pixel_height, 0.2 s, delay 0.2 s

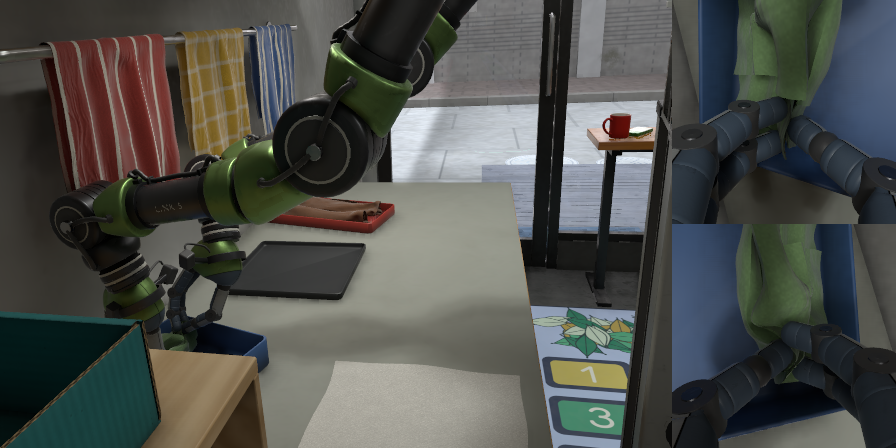R -270 446 834, -50 84 -19, -81 -37 46, 0, tips 0 -3 145, 12 7 148, -12 12 143. L -321 447 738, -24 94 26, 83 33 -44, 0, tips 0 11 146, 12 -7 148, -12 -6 147. Base. Camera 515, -2 33 94, 100 6 0

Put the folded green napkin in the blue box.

R198336050499500498500t500520488i500480490m500495498 L149373049499500499500t500488495i500511495m500509496 B500500500
